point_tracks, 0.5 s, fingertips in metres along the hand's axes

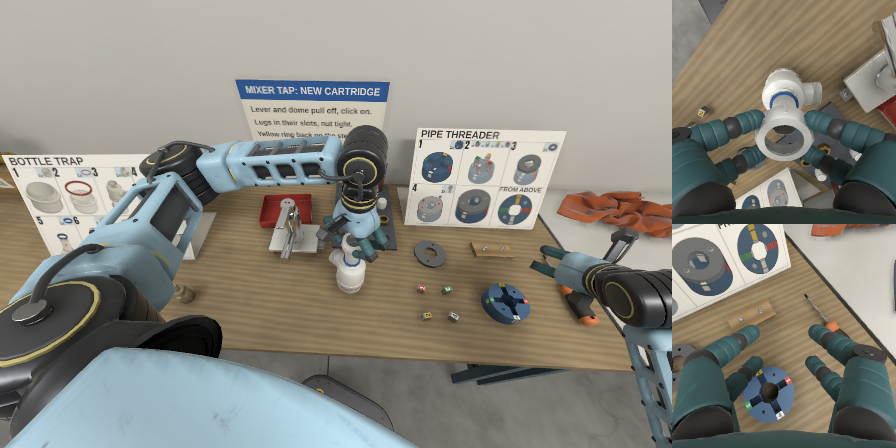R 478 90 478, 39 -1 92, 84 42 -35, 46, tips 19 -31 131, 19 31 131, -19 31 131, -19 -31 131. L 38 47 485, 0 64 77, -69 -56 46, 31, tips 19 24 111, 19 -23 111, -19 -23 111, -19 24 111. Base. Head 25 50. Camera 1436, 0 -64 -77
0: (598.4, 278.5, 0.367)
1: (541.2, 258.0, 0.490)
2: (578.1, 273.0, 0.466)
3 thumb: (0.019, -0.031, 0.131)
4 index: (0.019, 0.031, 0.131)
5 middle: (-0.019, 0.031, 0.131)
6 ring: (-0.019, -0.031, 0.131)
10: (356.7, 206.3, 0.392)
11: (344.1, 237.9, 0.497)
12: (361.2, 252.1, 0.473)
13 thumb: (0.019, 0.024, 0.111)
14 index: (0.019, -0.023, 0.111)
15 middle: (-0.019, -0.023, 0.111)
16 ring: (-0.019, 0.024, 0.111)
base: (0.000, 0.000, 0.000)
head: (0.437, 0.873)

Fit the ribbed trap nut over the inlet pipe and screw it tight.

0: (598.5, 278.4, 0.368)
1: (541.2, 258.0, 0.490)
2: (578.1, 273.0, 0.467)
3 thumb: (0.019, -0.031, 0.130)
5 middle: (-0.019, 0.032, 0.130)
6 ring: (-0.019, -0.032, 0.130)
10: (355.9, 212.4, 0.404)
11: (346.1, 244.0, 0.505)
12: (357.8, 253.9, 0.488)
13 thumb: (0.019, 0.008, 0.101)
14 index: (0.019, 0.000, 0.093)
15 middle: (-0.019, 0.000, 0.093)
16 ring: (-0.019, -0.001, 0.092)
head: (0.436, 0.873)
